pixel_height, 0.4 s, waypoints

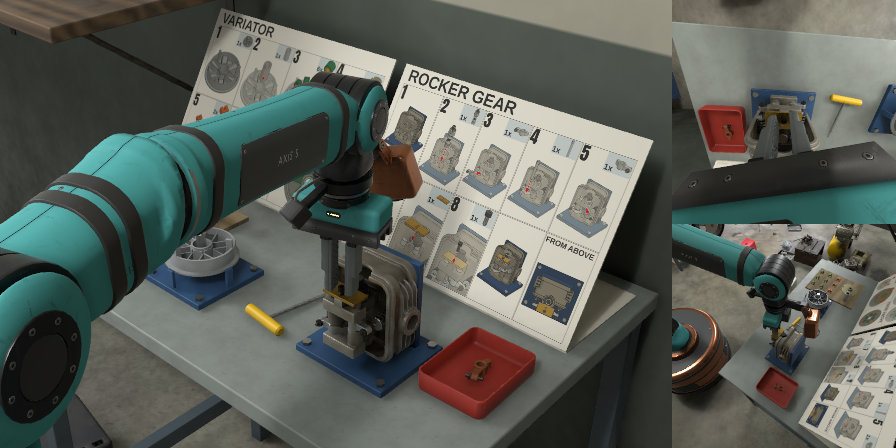R 8 618 950, 0 100 0, -90 0 43, 16. Camera 756, 0 49 87, 100 0 0

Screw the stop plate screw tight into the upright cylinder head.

R341283135500500500484
